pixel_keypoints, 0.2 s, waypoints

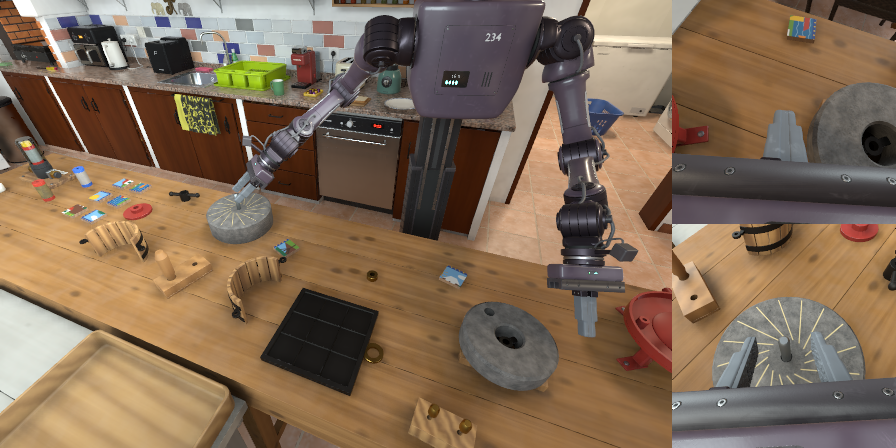R -299 -94 960, -72 67 20, -34 -58 74, 54. L 472 199 591, -5 99 -12, -100 -4 8, 0. Base. Camera 636, -1 -79 -62

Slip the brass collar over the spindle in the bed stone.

R435399488411450486408433486 L744560501 B500500500
